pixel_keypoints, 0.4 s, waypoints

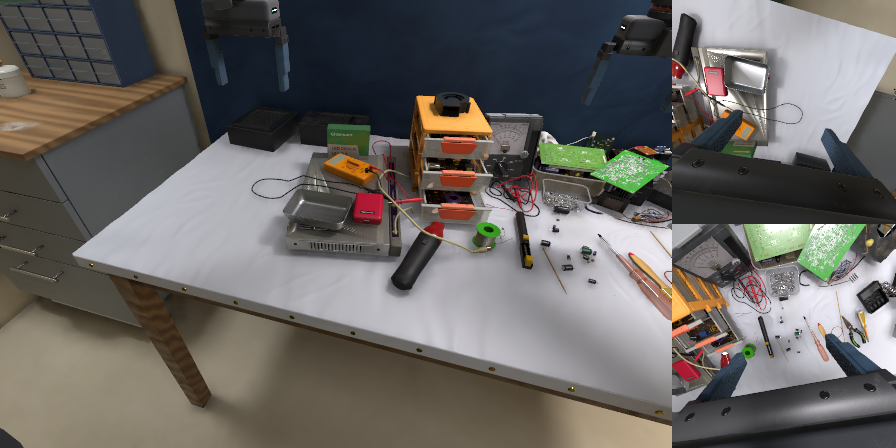R 497 -211 576, 0 77 64, 96 18 -22, 110. L -148 -254 595, 0 77 64, -96 -18 22, 110. Camera 1233, 0 -77 -64

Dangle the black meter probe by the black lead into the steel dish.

L409172515393286516449296510
